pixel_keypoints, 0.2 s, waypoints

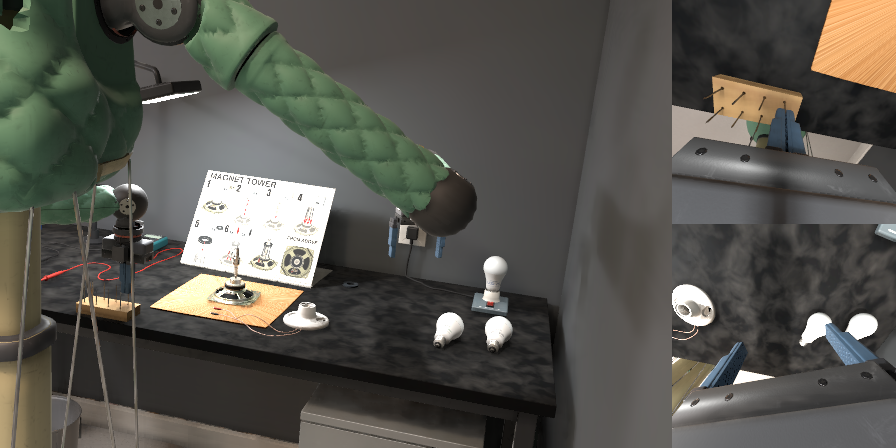R 194 69 1752, -8 97 23, 97 2 26, 110. L -500 152 1723, -9 97 23, 97 14 -22, 1. Base. Camera 659, 8 -97 -23

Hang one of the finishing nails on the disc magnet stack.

L294507497295580498290578497 B500500500
